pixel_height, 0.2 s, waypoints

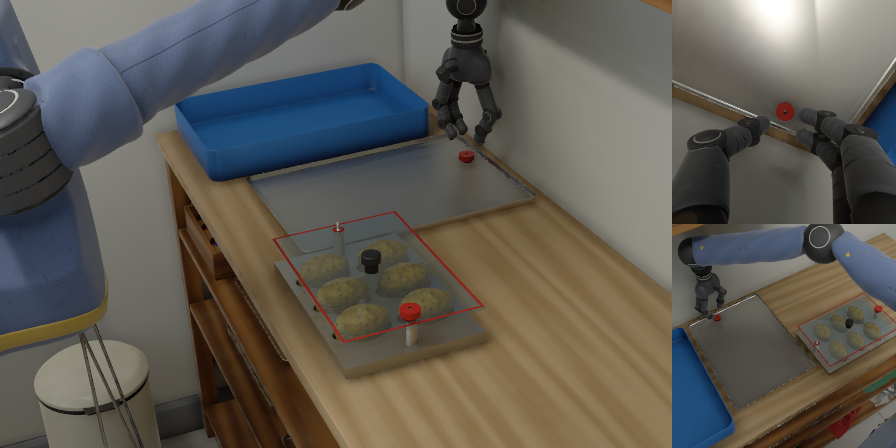R 205 888 2023, 1 100 0, -68 0 74, 35, tips 0 -29 177, 15 28 178, -15 28 178. Base. Camera 958, -3 47 88, 100 6 0

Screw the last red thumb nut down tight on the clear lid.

R468130069500500500501t500500500i500500501m500500500 B500500500
